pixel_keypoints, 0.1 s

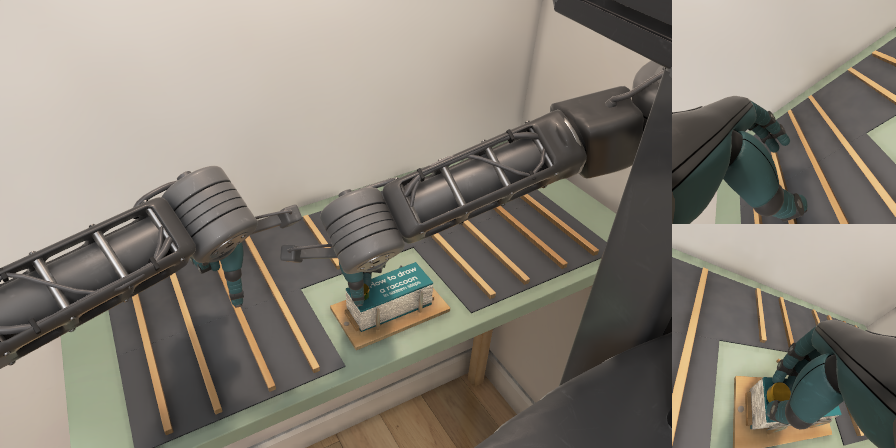R 34 90 796, 6 77 64, 8 -64 76, 19, tips 16 28 124, 24 62 125, 6 62 125, -10 43 56. L -145 73 746, 5 76 65, 42 58 -70, 61, tips 15 -9 124, 24 -85 125, 6 -85 125, -10 -40 66. Base. Camera 1469, -6 -77 -63

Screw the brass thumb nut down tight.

R519498500523603507523585493t500508498i500497499m500495498r500499501 L375478500401612498383551502t500500500i500500499m500500500r500500500 B500500500
